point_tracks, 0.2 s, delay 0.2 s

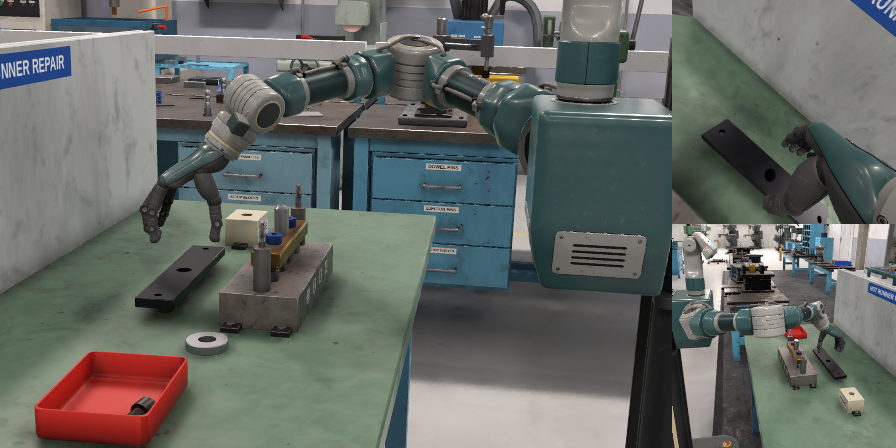R -228 15 1414, -1 99 15, -100 0 -6, 74, tips 15 3 124, 21 91 126, 3 91 125, -13 92 122, -27 89 109. Base. Camera 450, 2 -97 -24
0: (182.6, 153.0, 1.396)
1: (215.0, 232.6, 1.417)
2: (152.5, 232.6, 1.411)
3: (0.015, 0.003, 0.124)
4: (0.021, 0.091, 0.126)
5: (0.003, 0.091, 0.125)
6: (-0.013, 0.092, 0.122)
7: (-0.027, 0.089, 0.109)
base: (0.000, 0.000, 0.000)

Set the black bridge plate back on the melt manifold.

0: (181.2, 167.0, 1.402)
1: (213.0, 246.3, 1.423)
2: (150.7, 245.9, 1.417)
3: (0.015, 0.002, 0.124)
5: (0.004, 0.091, 0.125)
7: (-0.028, 0.093, 0.107)
